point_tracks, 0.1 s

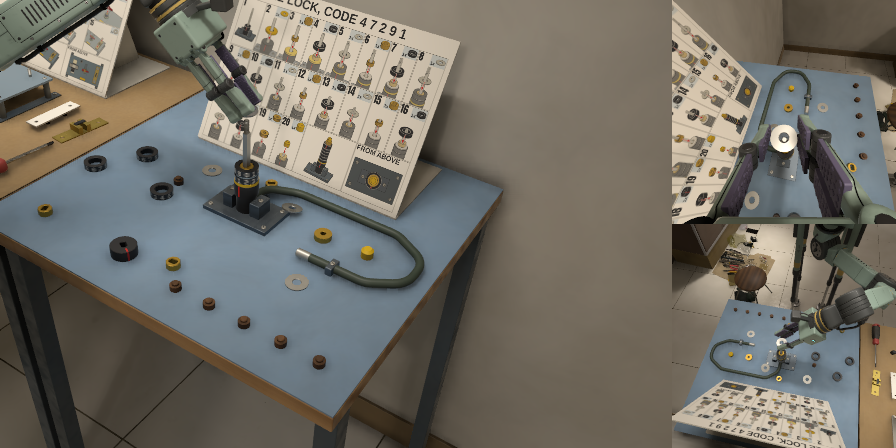R -135 -182 996, 57 76 32, -35 57 -74, 33. Base. Camera 679, 8 -79 -61
0: (190.5, 29.2, 0.957)
1: (250.8, 91.0, 1.015)
2: (234.5, 107.0, 0.976)
base: (0.000, 0.000, 0.000)

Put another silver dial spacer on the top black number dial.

0: (191.2, 38.3, 0.965)
1: (250.8, 99.3, 1.022)
2: (235.2, 115.0, 0.984)
